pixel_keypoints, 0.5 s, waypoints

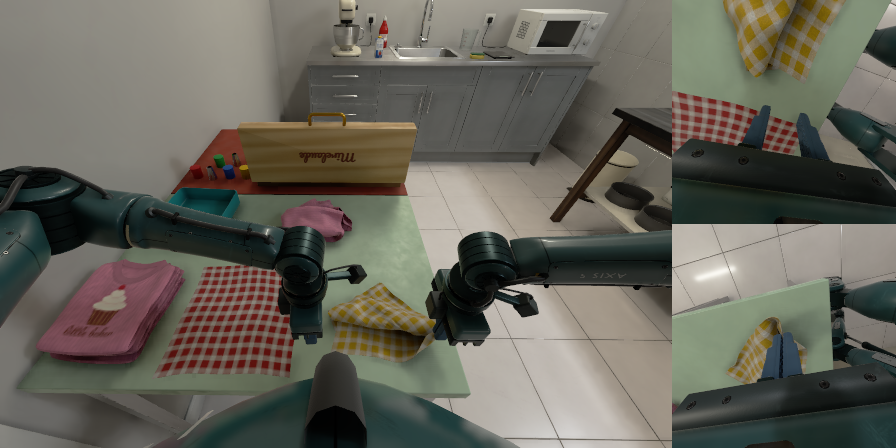R 195 200 484, -1 73 68, -1 68 -73, 2. L -47 194 492, 0 73 68, 7 68 -73, 37. Base. Head 0 43. Camera 1349, 0 -73 -68

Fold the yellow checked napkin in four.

R627611506603655501606668509 L495619538495691528496644534 B500500500
